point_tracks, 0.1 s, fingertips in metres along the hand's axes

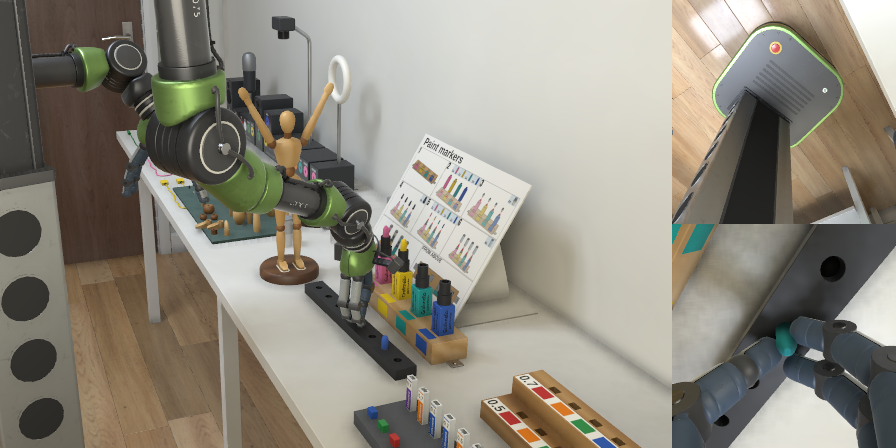R 41 165 1476, 0 94 34, -43 31 -85, 2, tips 0 -10 146, 12 12 147, -12 6 146. L -313 -60 1492, -1 94 34, 96 11 -26, 126, tips 0 75 145, 12 -74 147, -12 -74 147. Base. Camera 697, 1 -94 -34
0: (358.1, 252.4, 1.434)
1: (359.8, 311.2, 1.485)
2: (354.8, 316.1, 1.466)
3 thumb: (0.000, -0.010, 0.146)
4 index: (0.012, 0.012, 0.147)
5 middle: (-0.012, 0.006, 0.146)
10: (160.7, 126.1, 1.452)
11: (201.2, 194.0, 1.473)
12: (129.2, 186.5, 1.512)
13 thumb: (0.000, 0.075, 0.145)
14 index: (0.012, -0.074, 0.147)
15 middle: (-0.012, -0.074, 0.147)
base: (0.000, 0.000, 0.000)

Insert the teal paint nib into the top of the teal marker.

0: (358.5, 246.9, 1.431)
1: (359.9, 306.2, 1.481)
2: (355.3, 310.6, 1.464)
3 thumb: (0.000, -0.007, 0.145)
4 index: (0.012, 0.008, 0.146)
10: (160.8, 126.1, 1.452)
11: (201.2, 194.1, 1.473)
12: (129.3, 186.4, 1.512)
